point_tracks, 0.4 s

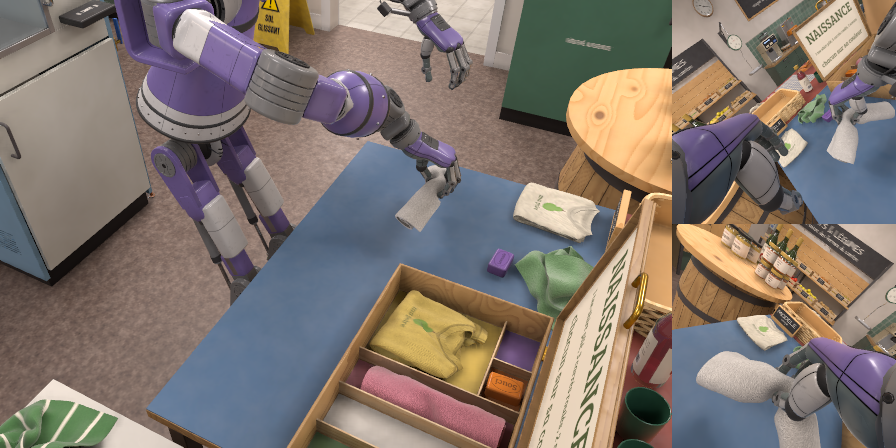R 214 -81 1273, 11 77 63, 98 2 -19, 4, tips 20 42 122, 32 60 125, 4 62 126, -12 55 122. L 235 -323 1342, 9 81 58, -71 -36 61, 52, tips 15 -14 124, 21 -80 125, 4 -80 125, -13 -81 122. Base. Camera 1699, 0 -75 -66
0: (435.7, 136.4, 1.197)
1: (430.1, 184.9, 1.275)
2: (441.5, 185.0, 1.270)
3: (0.020, 0.042, 0.122)
4: (0.032, 0.060, 0.125)
5: (0.004, 0.062, 0.126)
6: (-0.012, 0.055, 0.122)
10: (440.8, 24.8, 1.272)
11: (427.2, 75.1, 1.364)
12: (453.3, 81.9, 1.320)
13: (0.015, -0.014, 0.124)
14: (0.021, -0.080, 0.125)
15: (0.004, -0.080, 0.125)
16: (-0.013, -0.081, 0.122)
base: (0.000, 0.000, 0.000)

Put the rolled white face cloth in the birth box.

0: (440.2, 128.6, 1.149)
1: (431.3, 178.9, 1.229)
2: (441.0, 178.1, 1.229)
3: (0.021, 0.075, 0.102)
4: (0.020, 0.035, 0.114)
5: (0.005, 0.047, 0.119)
6: (-0.012, 0.054, 0.121)
10: (440.7, 24.8, 1.272)
11: (427.2, 75.0, 1.364)
12: (453.3, 82.0, 1.320)
